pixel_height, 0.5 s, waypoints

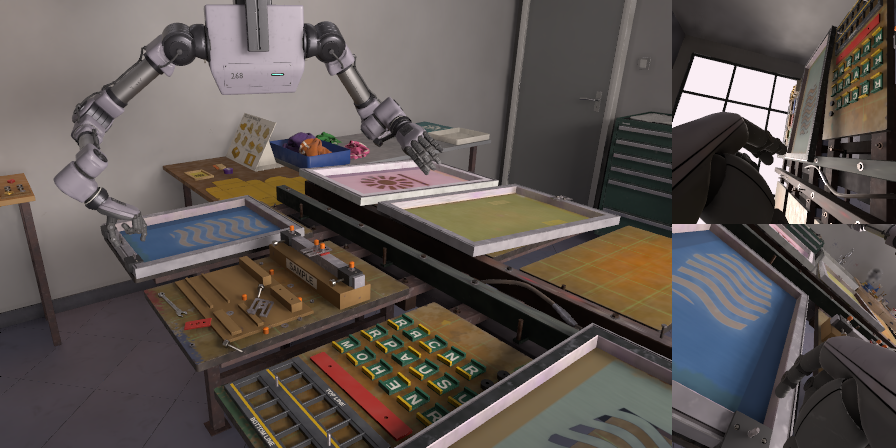R -575 574 1346, 6 100 -2, 89 -4 45, 35, tips 15 12 124, 23 80 125, 5 44 74, -11 40 66, -27 38 59. L 252 386 1407, 62 74 -28, 13 26 96, 96, tips 15 12 123, 26 -105 124, 5 -106 125, -16 -106 122, -40 -102 103. Base. Camera 668, 0 36 93, 100 0 0

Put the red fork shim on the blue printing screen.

R129238098500500499510t500491501i502512501m500500500r500500499l500500500 L427167282500500500500 B500500500
